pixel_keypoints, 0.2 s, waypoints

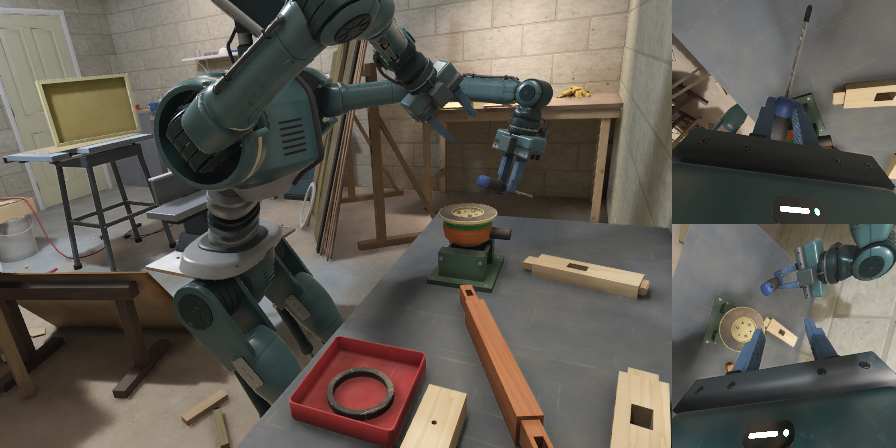R 249 -203 889, 69 53 49, 66 -73 -14, 56. L 403 -93 1039, -16 92 35, 39 38 -84, 25. Base. Camera 1227, -10 -93 -34

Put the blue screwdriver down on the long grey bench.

R586289500608371500634328500 L682384532677457548671454528 B499500500
